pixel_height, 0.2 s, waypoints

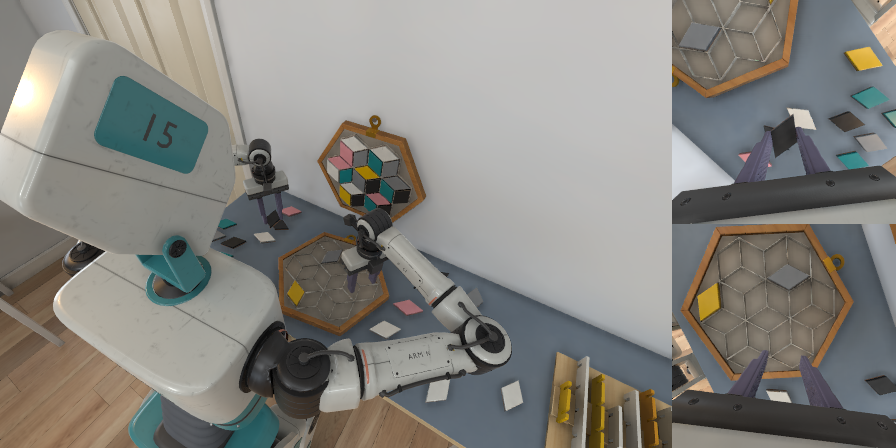R 77 752 491, -4 100 7, 89 0 45, 58. L -214 753 755, 0 100 0, -91 0 -42, 43. Base. Camera 834, 0 72 69, 100 0 0

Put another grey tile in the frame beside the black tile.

R378282082502506500500 L279223081500512500491 B500500500
